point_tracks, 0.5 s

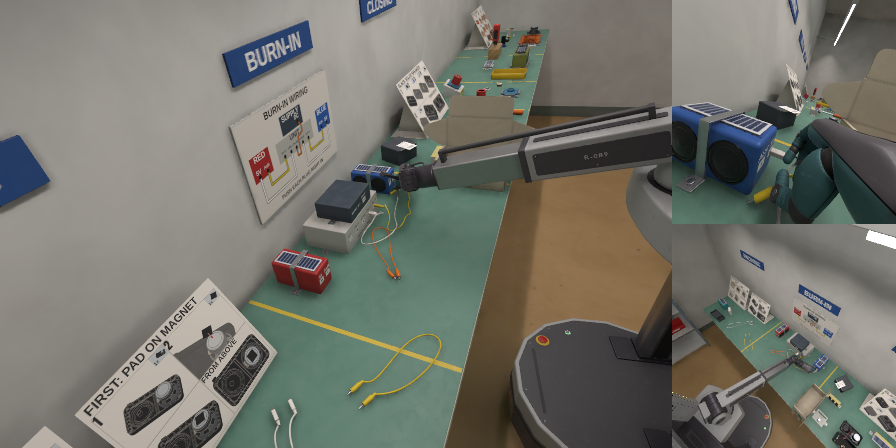R 238 -157 1431, -15 42 89, 37 -81 45, 0, tips 17 36 104, 19 60 104, 6 36 87, -9 31 78, -18 32 70. Base. Camera 785, -15 -80 -58
0: (406.7, 164.8, 1.324)
1: (395.8, 184.3, 1.426)
2: (397.3, 180.4, 1.435)
3: (0.017, 0.036, 0.104)
4: (0.019, 0.060, 0.104)
5: (0.006, 0.036, 0.087)
6: (-0.009, 0.031, 0.078)
7: (-0.018, 0.032, 0.070)
base: (0.000, 0.000, 0.000)

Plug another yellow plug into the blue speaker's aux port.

0: (413.2, 155.0, 1.317)
1: (400.1, 180.1, 1.402)
2: (401.3, 175.7, 1.418)
3: (0.017, 0.030, 0.104)
4: (0.018, 0.065, 0.105)
7: (-0.018, 0.032, 0.071)
